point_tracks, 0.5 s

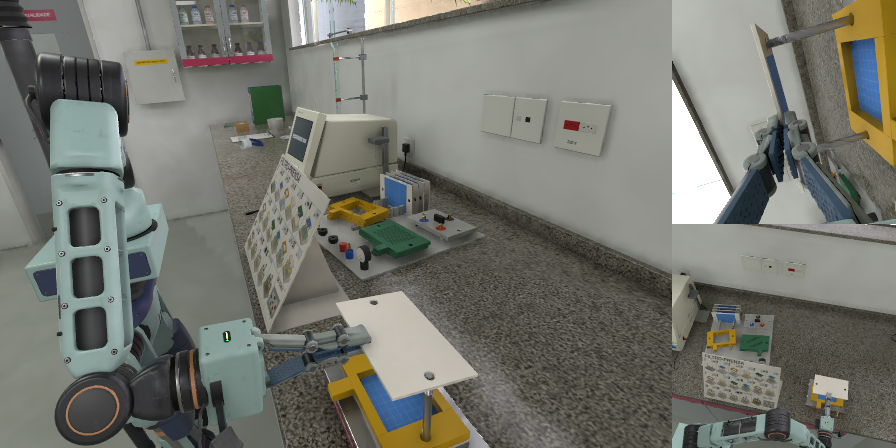R 23 150 471, 94 -12 32, -2 92 39, 2. Base. Camera 498, -7 -91 -41
0: (258.1, 362.5, 0.432)
1: (353.1, 333.2, 0.466)
2: (352.5, 347.2, 0.475)
base: (0.000, 0.000, 0.000)

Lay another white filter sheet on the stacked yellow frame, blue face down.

0: (266.1, 403.4, 0.459)
1: (355.4, 374.3, 0.494)
2: (354.7, 385.6, 0.501)
